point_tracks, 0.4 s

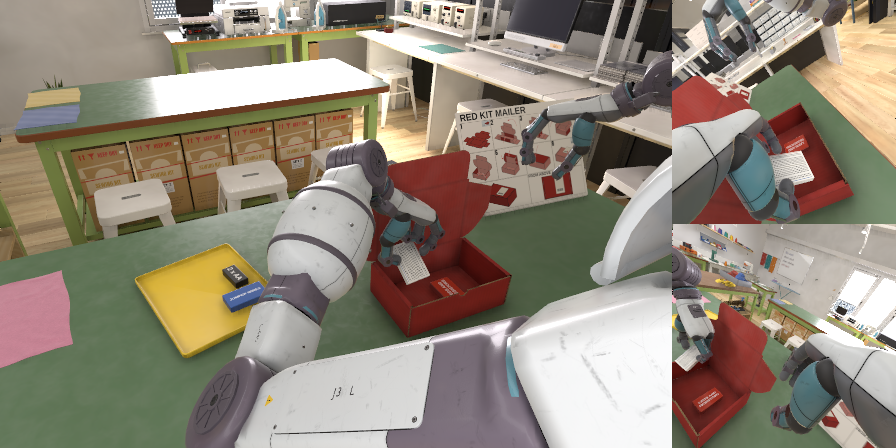R 431 -126 954, -24 82 51, -68 -52 51, 45, tips 21 25 153, 30 91 155, 5 91 155. L 148 70 937, 0 86 52, -87 26 -42, 29, tips 24 -24 135, 25 -92 136, 9 -55 79. Base. Camera 685, -1 -85 -53
0: (572.7, 106.9, 0.892)
1: (557.8, 169.4, 0.937)
2: (529.1, 155.1, 0.970)
3: (0.021, 0.025, 0.153)
4: (0.030, 0.091, 0.155)
5: (0.005, 0.091, 0.155)
10: (412.9, 205.9, 0.875)
11: (398.2, 261.1, 0.926)
12: (417.6, 254.1, 0.947)
13: (0.024, -0.024, 0.135)
14: (0.025, -0.092, 0.136)
15: (0.009, -0.055, 0.079)
base: (0.000, 0.000, 0.000)

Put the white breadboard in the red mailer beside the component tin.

0: (573.0, 106.9, 0.892)
1: (558.0, 169.4, 0.937)
2: (529.1, 155.0, 0.970)
10: (426.1, 228.9, 0.923)
11: (414.3, 278.6, 0.979)
12: (427.7, 274.5, 0.991)
13: (0.024, -0.030, 0.133)
14: (0.025, -0.086, 0.134)
